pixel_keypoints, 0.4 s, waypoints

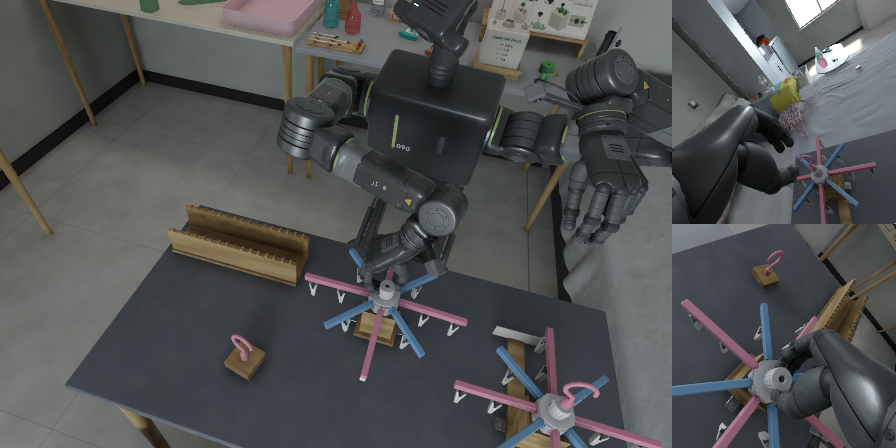R 103 126 866, 14 69 71, -99 3 16, 22, tips 14 28 124, 23 66 125, 5 64 124, -11 43 56, -22 42 51. L 353 7 625, -12 88 45, -2 -46 89, 23, tips 15 -27 125, 24 -65 126, 7 -66 125, -10 -40 66, -22 -39 59. Base. Camera 861, 6 -68 -73

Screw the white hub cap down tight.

R546533502556593500542591500t505520494i499491497m500493497r500500500l501500501 L773388500731495503748518497t500500500i500500500m500500500r500500500l500500499 B500500500
